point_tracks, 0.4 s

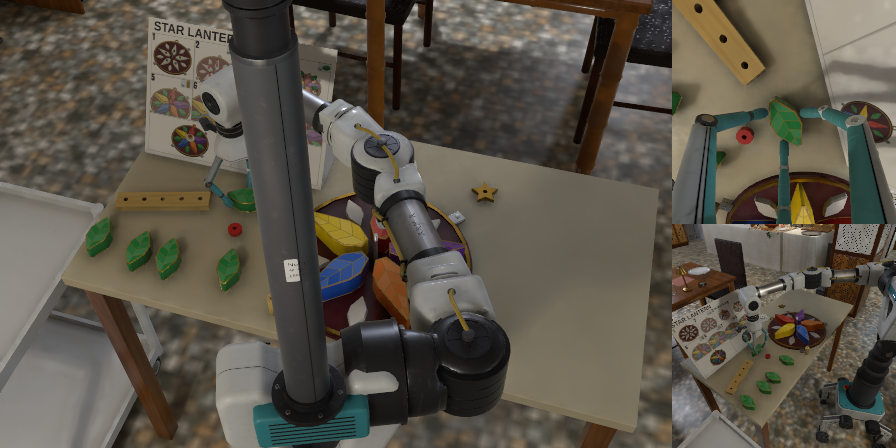R -189 -55 1693, 4 63 78, 93 -31 20, 57, tips 0 -35 199, 30 17 200, -30 18 199. Base. Camera 1304, -4 -63 -78
0: (237.3, 157.3, 1.600)
1: (227.6, 202.2, 1.686)
2: (262.3, 191.3, 1.701)
3: (0.000, -0.035, 0.199)
4: (0.030, 0.017, 0.200)
5: (-0.030, 0.018, 0.199)
base: (0.000, 0.000, 0.000)

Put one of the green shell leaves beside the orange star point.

0: (237.4, 158.0, 1.602)
1: (229.6, 202.2, 1.688)
2: (260.5, 192.5, 1.702)
3: (0.000, -0.030, 0.199)
4: (0.025, 0.014, 0.200)
5: (-0.027, 0.016, 0.200)
